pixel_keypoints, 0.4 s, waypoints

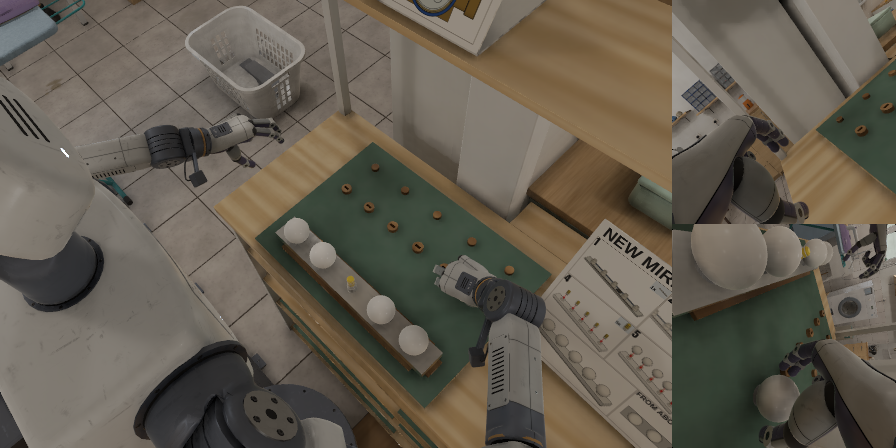R 258 127 1030, 38 13 92, -82 -41 40, 71, tips 15 4 124, 24 89 125, 6 90 125, -10 40 66, -22 40 59. L -160 -164 1162, 51 23 83, -72 65 25, 71, tips 15 -4 124, 23 -90 125, 6 -90 125, -10 -40 66, -21 -39 60. Base. Camera 1022, -12 -51 -85

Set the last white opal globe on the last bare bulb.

R635552511651612501608575502t500500500i500501500m500500500r500500500l500500500 L392358500413411501443366499t500501500r500500500l500500500 B500500500
